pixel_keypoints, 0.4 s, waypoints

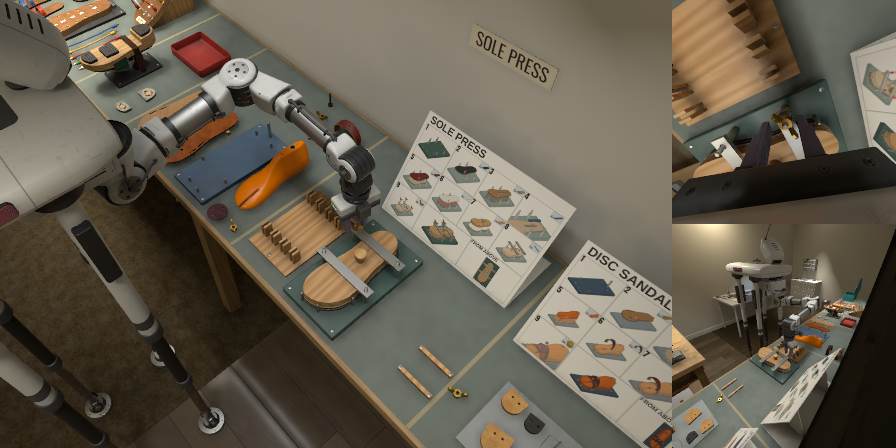R 48 2 1383, 2 59 81, 86 -42 29, 35. Base. Camera 2043, -1 -59 -80

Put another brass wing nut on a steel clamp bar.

R516416497506471497524457498
